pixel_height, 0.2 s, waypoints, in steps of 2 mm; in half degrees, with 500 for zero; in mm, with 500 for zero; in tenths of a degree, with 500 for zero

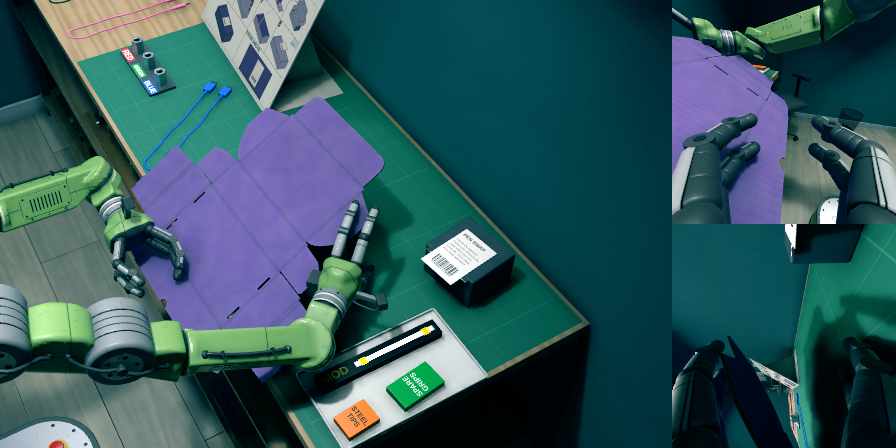R 50 1145 1019, 36 5 93, -2 100 -5, 126, tips 18 -74 147, 18 74 147, -18 74 147, -18 -74 147. L -321 1218 992, 56 19 -80, -80 -9 -59, 60, tips 18 38 147, 18 -38 147, -18 -36 147, -18 38 147. Base. Camera 2033, 0 73 68, 100 0 0

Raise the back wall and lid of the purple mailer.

R360236444500500500500t500500500i500500500m500500500r500501500 L157271415500500500501t500500500i500500500m500496499r500500500 B500500500
